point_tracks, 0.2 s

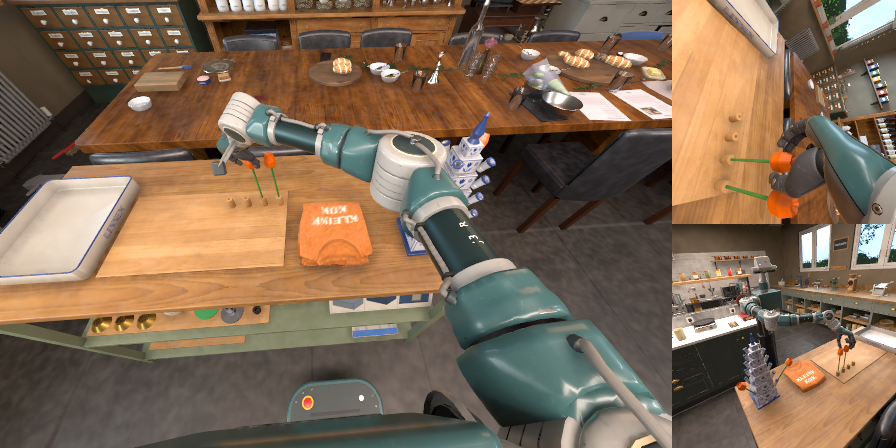R -244 -172 672, 17 26 95, -90 -34 25, 39, tips 15 19 125, 24 73 126, 6 73 126, -10 41 66, -21 39 60. Base. Camera 640, 0 -59 -81
0: (220.0, 134.9, 0.558)
1: (255.6, 164.0, 0.665)
2: (238.3, 158.1, 0.679)
3: (0.015, 0.019, 0.125)
4: (0.024, 0.073, 0.126)
5: (0.006, 0.073, 0.126)
6: (-0.010, 0.041, 0.066)
7: (-0.021, 0.039, 0.060)
base: (0.000, 0.000, 0.000)

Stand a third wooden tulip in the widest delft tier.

0: (220.8, 136.2, 0.562)
1: (254.7, 164.4, 0.670)
2: (240.2, 159.4, 0.682)
3: (0.015, 0.023, 0.125)
4: (0.024, 0.067, 0.126)
5: (0.006, 0.067, 0.126)
